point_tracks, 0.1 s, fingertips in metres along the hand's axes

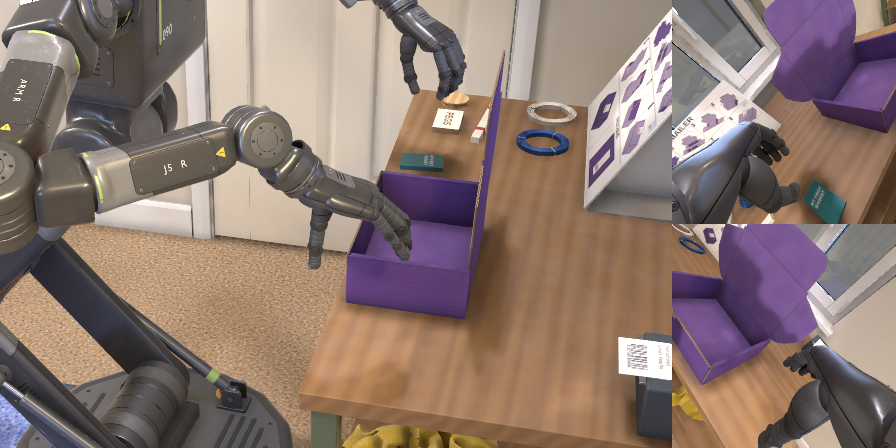R 26 35 1427, 11 85 52, 98 -19 11, 95, tips 15 -8 124, 21 102 126, 4 102 126, -13 102 121, -28 100 105. L 156 -228 1882, 9 90 42, -77 -21 60, 40, tips 15 -20 124, 21 -75 125, 3 -74 125, -13 -75 122, -28 -77 109. Base. Camera 1662, 2 -86 -50
0: (345.7, 168.7, 1.364)
1: (311.8, 259.3, 1.421)
2: (399.3, 241.6, 1.433)
3 thumb: (0.015, -0.008, 0.124)
4 index: (0.021, 0.102, 0.126)
5 middle: (0.004, 0.102, 0.126)
6 ring: (-0.013, 0.102, 0.121)
7 little: (-0.028, 0.100, 0.105)
10: (423.7, 18.2, 1.831)
11: (413.1, 85.6, 1.900)
12: (442.2, 90.4, 1.864)
13 thumb: (0.015, -0.020, 0.124)
14 index: (0.021, -0.075, 0.125)
15 middle: (0.003, -0.074, 0.125)
16 ring: (-0.013, -0.075, 0.122)
17 little: (-0.028, -0.077, 0.109)
base: (0.000, 0.000, 0.000)

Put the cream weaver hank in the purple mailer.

0: (346.1, 168.3, 1.365)
1: (312.2, 259.0, 1.421)
2: (399.5, 241.3, 1.433)
5 middle: (0.004, 0.102, 0.125)
6 ring: (-0.012, 0.102, 0.121)
7 little: (-0.028, 0.101, 0.105)
10: (423.7, 18.2, 1.831)
11: (413.0, 85.5, 1.900)
12: (442.2, 90.4, 1.864)
13 thumb: (0.015, -0.019, 0.125)
14 index: (0.021, -0.076, 0.126)
15 middle: (0.004, -0.073, 0.125)
